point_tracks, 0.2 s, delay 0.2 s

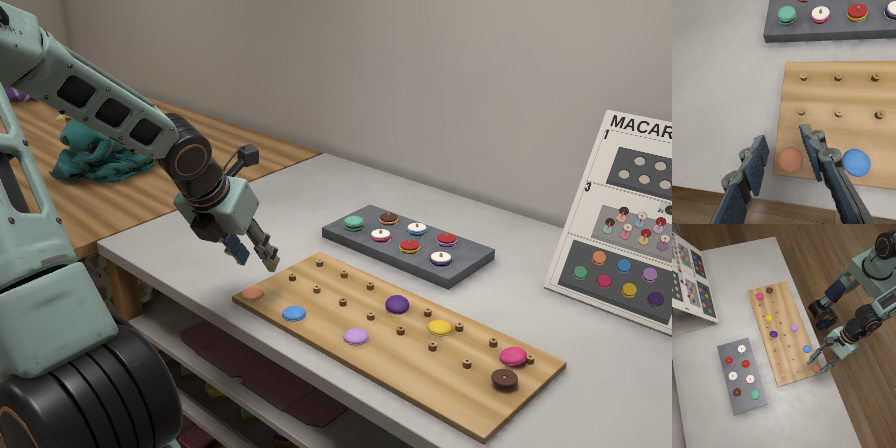R -128 50 1134, 26 53 81, 90 17 -39, 43. Camera 1421, -3 -90 -44
0: (224.7, 213.9, 1.036)
1: (236.7, 250.9, 1.146)
2: (271.1, 258.4, 1.121)

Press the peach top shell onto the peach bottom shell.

0: (219.6, 224.7, 1.034)
1: (231.8, 260.9, 1.144)
2: (266.2, 268.7, 1.119)
